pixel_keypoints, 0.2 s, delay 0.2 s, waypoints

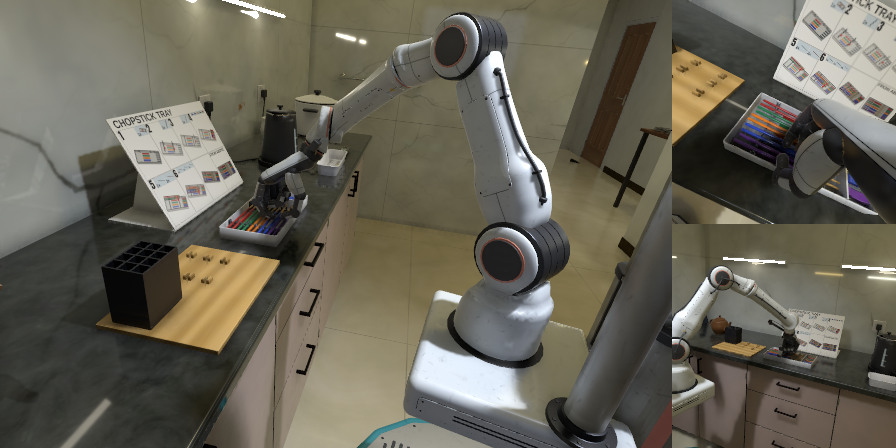R -156 -10 1032, -4 98 19, -98 -7 17, 4, tips 24 49 155, 25 85 157, 9 63 100, -14 60 89, -31 58 81. Base. Camera 1309, 9 -90 -42

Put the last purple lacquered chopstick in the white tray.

R443427500447493499437493501t500500500i500499500m500500504r500500502l501499502 B500500500
